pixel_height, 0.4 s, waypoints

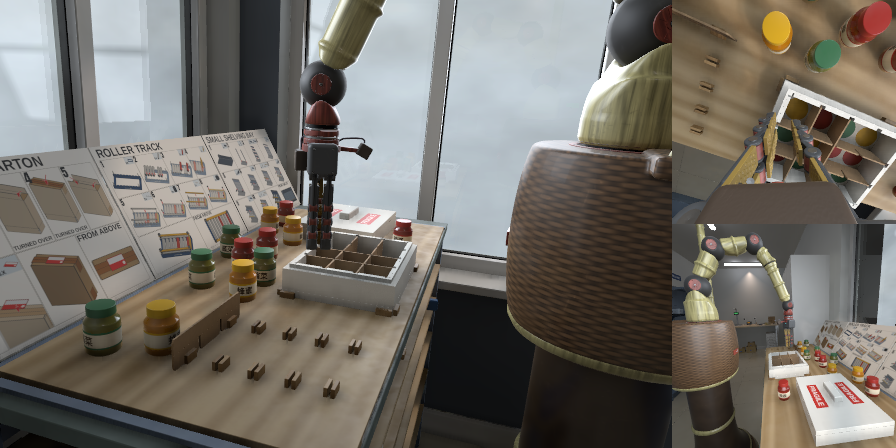R -20 260 884, 1 100 1, -13 -1 99, 22. Base. Camera 395, 1 26 97, 100 -6 0

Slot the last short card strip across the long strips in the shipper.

R271248136499423500500 B500500500
